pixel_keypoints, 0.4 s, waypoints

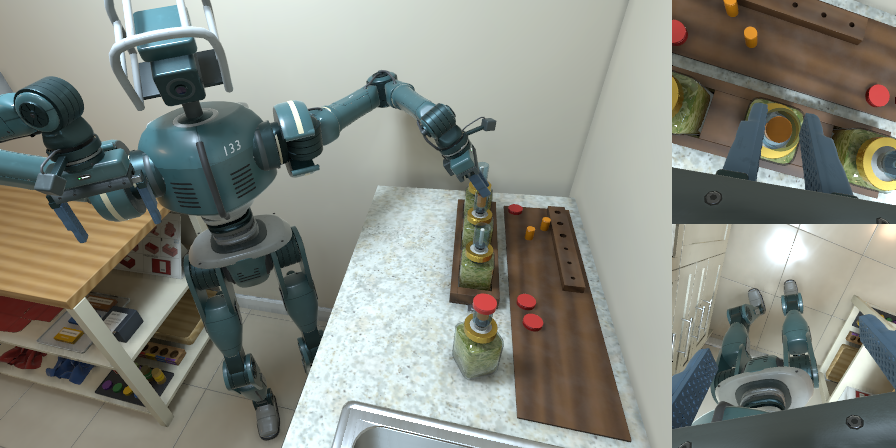R -366 1 661, 11 78 61, -95 26 -16, 110. L 358 -88 950, 63 67 39, -19 62 -76, 27. Base. Camera 761, -11 -78 -61

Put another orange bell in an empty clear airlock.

L623377485650442483648425489 B500500500
